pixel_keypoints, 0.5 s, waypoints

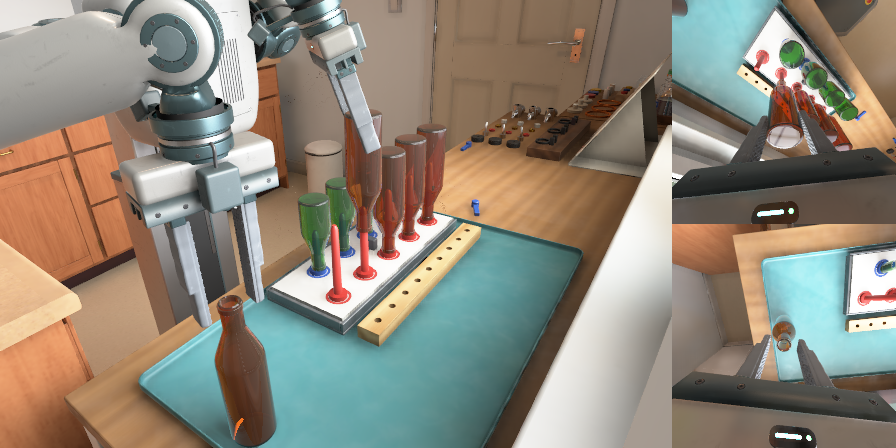R -114 80 484, 5 88 47, 79 -32 53, 50. L 43 -134 705, 36 79 49, -23 -44 87, 58. Base. Camera 498, -5 -88 -47

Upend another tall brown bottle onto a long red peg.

R377493529366660526424618524 L502345560522433547534456563 B500500500
